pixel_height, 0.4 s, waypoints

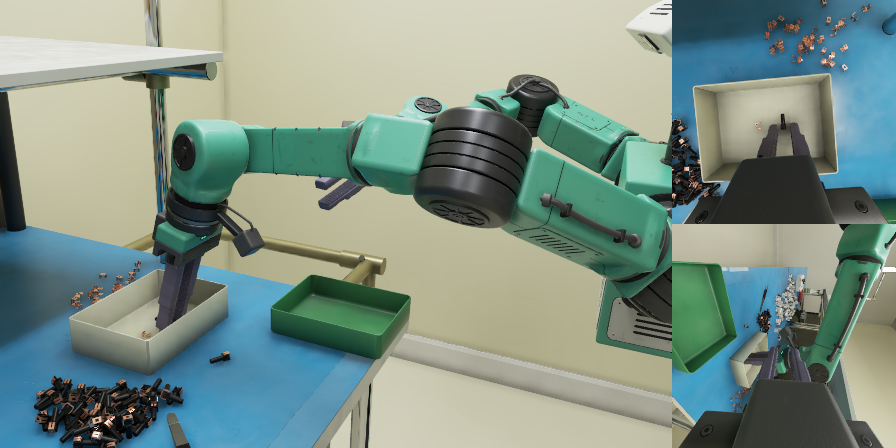R -3 226 755, -61 26 -75, -17 -97 -20, 18. L -194 380 706, -26 96 11, 40 0 92, 18. Camera 398, 1 33 94, 100 -3 0

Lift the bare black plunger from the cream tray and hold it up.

R326191172 L171316016500500500495
